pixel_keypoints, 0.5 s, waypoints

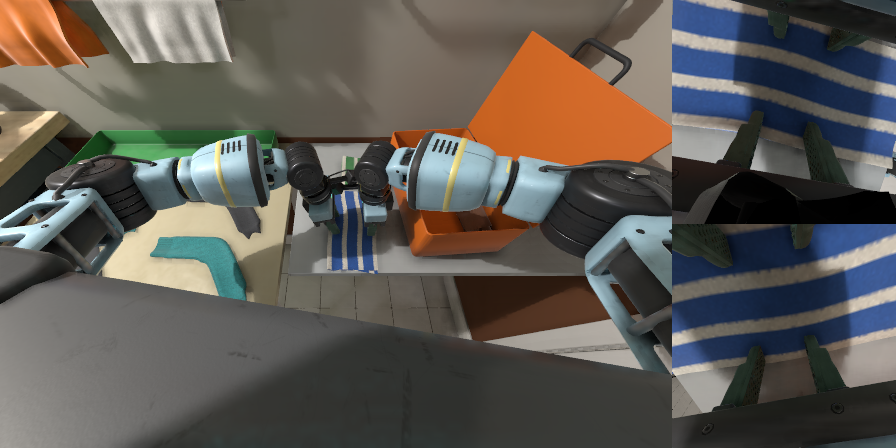R 93 -1 606, 7 53 84, -2 -84 54, 42. L -3 -6 603, 30 51 81, 1 84 -54, 43. Base. Head 9 57. Camera 1308, 0 -54 -84

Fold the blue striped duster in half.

R536458507 L483456507 B500500500 E500500
